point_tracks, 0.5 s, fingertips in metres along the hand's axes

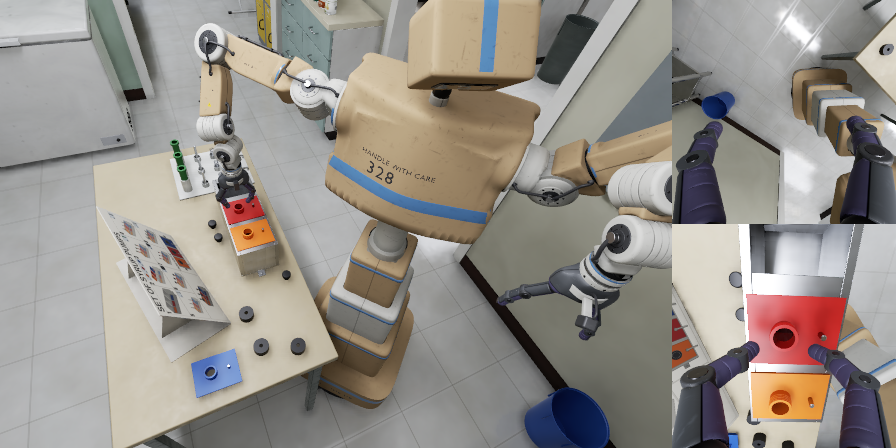R -328 -73 1191, -11 59 80, 91 -28 32, 51, tips 0 -34 146, 0 33 146. L 382 170 655, -10 62 78, -91 -38 19, 126, tips 0 75 146, 0 -74 147. Base. Camera 1093, 10 -62 -78
0: (232.4, 176.3, 1.095)
1: (226.2, 203.9, 1.180)
2: (247.3, 198.5, 1.203)
3 thumb: (0.000, -0.034, 0.146)
4 index: (0.000, 0.033, 0.146)
10: (585.4, 283.5, 0.561)
11: (503.7, 299.0, 0.668)
12: (584.6, 332.9, 0.641)
13 thumb: (0.000, 0.075, 0.146)
14 index: (0.000, -0.074, 0.147)
base: (0.000, 0.000, 0.000)

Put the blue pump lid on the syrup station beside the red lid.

0: (232.0, 175.1, 1.091)
1: (225.9, 202.9, 1.176)
2: (247.2, 197.3, 1.199)
3 thumb: (0.000, -0.033, 0.146)
4 index: (0.000, 0.034, 0.146)
10: (585.4, 283.6, 0.561)
11: (503.6, 299.1, 0.668)
12: (584.5, 333.1, 0.641)
